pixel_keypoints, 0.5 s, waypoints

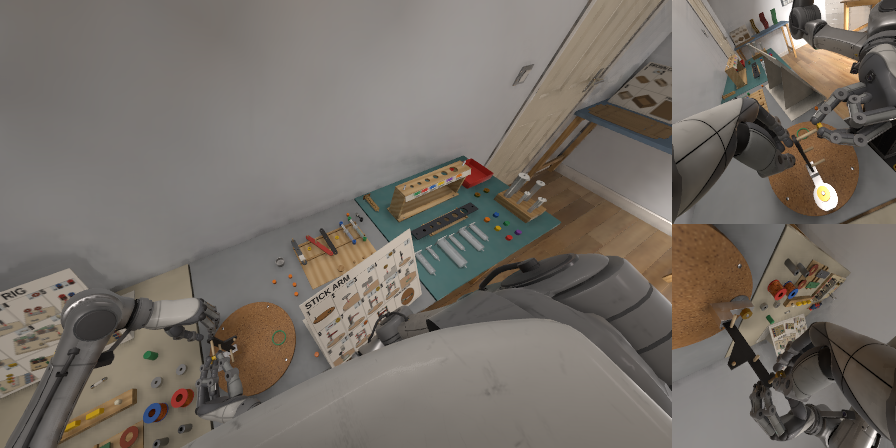R -296 335 551, -47 -70 54, -80 59 7, 6, tips 17 38 134, 27 61 136, 7 61 135, -11 46 60. L -342 287 583, 10 75 66, -88 37 -30, 10, tips 16 -37 134, 25 -63 135, 7 -64 135, -11 -65 131. Base. Head -24 52. Camera 851, 0 -61 -79

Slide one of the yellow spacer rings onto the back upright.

R389784506382697506377703505t497513495i497493497m499493496r500499501 L343630498360669497377657501t500500500i500500500m500500500r500500500 B500500500
